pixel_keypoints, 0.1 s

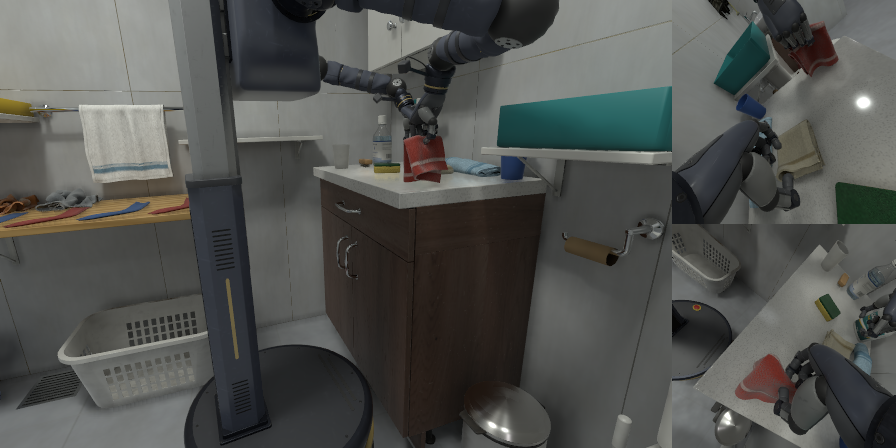R 234 -203 874, 13 99 -2, -30 6 95, 1, tips 17 35 106, 19 57 106, 6 45 63, -10 43 56, -22 42 51. L 280 -281 1163, 13 94 30, -48 -21 85, 24, tips 17 -20 106, 16 -75 108, 6 -43 74, -10 -40 66, -22 -39 59. Base. Camera 1000, -3 -97 -26

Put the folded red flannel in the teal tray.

R583309494590374497587377488t502510494i501491496m500500500r500500500l501499501 L576326500573379504583380496t500500501i500500500m500500500r500500500l500500500
